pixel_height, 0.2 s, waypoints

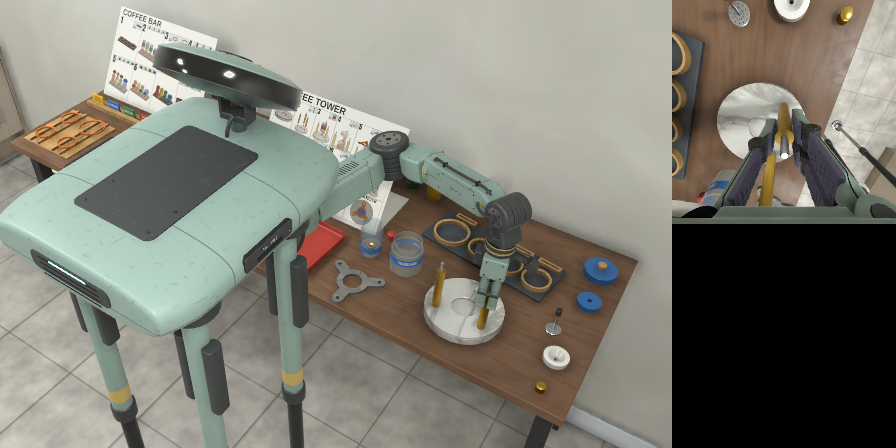R 356 1124 1035, 0 100 0, -36 0 -93, 19. Base. Camera 1253, 1 66 75, 100 -2 0

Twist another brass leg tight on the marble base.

R487295129500506500491 B500500500
